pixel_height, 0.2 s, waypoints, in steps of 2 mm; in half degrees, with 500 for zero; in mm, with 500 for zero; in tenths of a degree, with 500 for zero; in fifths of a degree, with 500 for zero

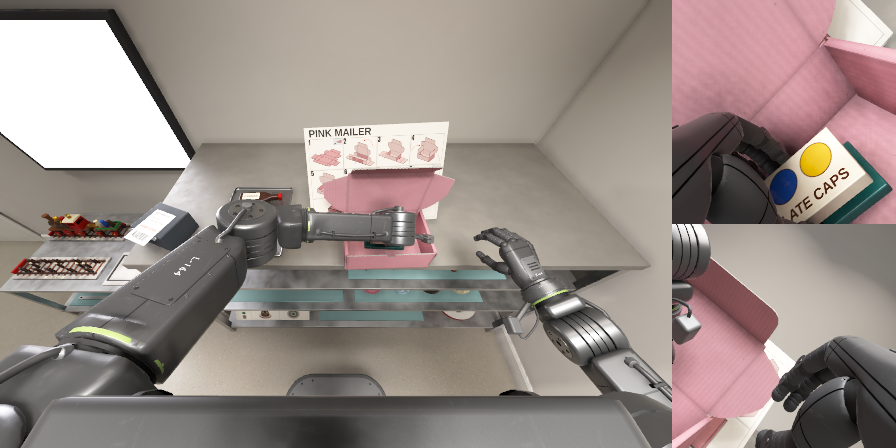R 319 420 267, -20 64 74, -17 -76 62, 24, tips 13 21 105, 17 58 105, 3 58 106, -11 58 103, -23 60 92. L 150 544 388, 0 100 5, -7 5 -100, 45, tips 12 -9 104, 18 -67 106, 4 -67 105, -11 -68 102, -23 -63 91. Base. Head 0 52. Camera 1452, 0 79 62, 100 0 0

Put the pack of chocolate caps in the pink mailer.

R480246516500500500499t501501499i500499500m500499499r500500500l500499500 L384237446500500500485t500487498i500506500m499505499r500501500l500500500 B500500500
